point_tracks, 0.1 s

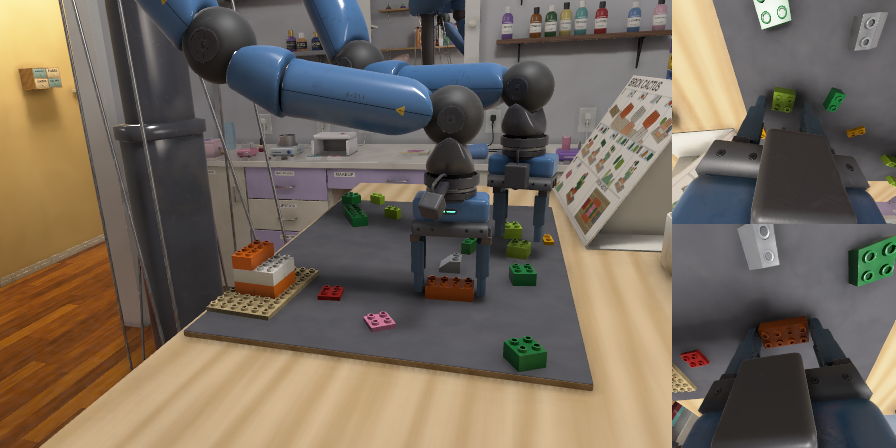R 155 80 710, 5 95 29, 96 3 -27, 72. L 294 10 835, 5 95 30, -85 -11 52, 49. Base. Camera 321, -5 -95 -29
0: (450.1, 196.1, 0.675)
1: (415.0, 279.3, 0.723)
2: (483.7, 283.7, 0.697)
10: (522.3, 155.0, 0.800)
11: (496.4, 226.7, 0.853)
12: (541.0, 231.9, 0.817)
base: (0.000, 0.000, 0.000)

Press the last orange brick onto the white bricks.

0: (450.0, 196.5, 0.675)
1: (430.5, 280.7, 0.717)
2: (467.2, 283.0, 0.704)
